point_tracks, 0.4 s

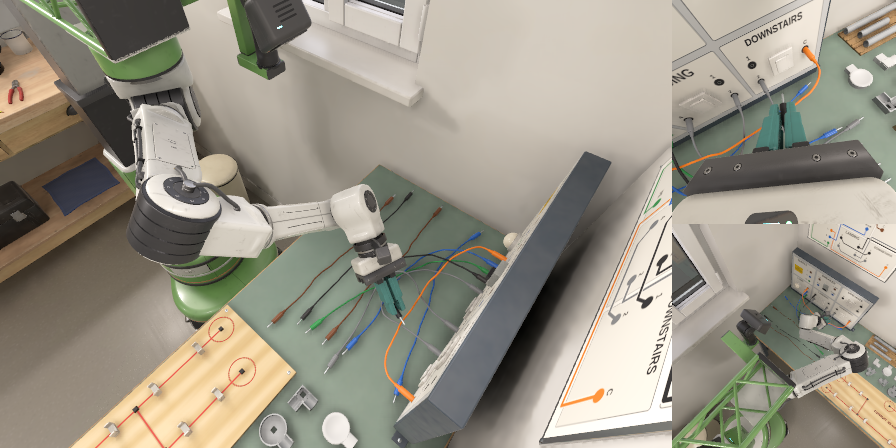R 122 170 701, 37 92 12, -88 39 -27, 10. Base. Camera 1691, -2 -58 -81
0: (373.2, 252.2, 0.686)
1: (399.8, 301.4, 0.705)
2: (387.8, 308.0, 0.697)
base: (0.000, 0.000, 0.000)

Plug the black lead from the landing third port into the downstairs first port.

0: (387.4, 279.9, 0.661)
1: (422.6, 320.2, 0.691)
2: (417.1, 327.5, 0.683)
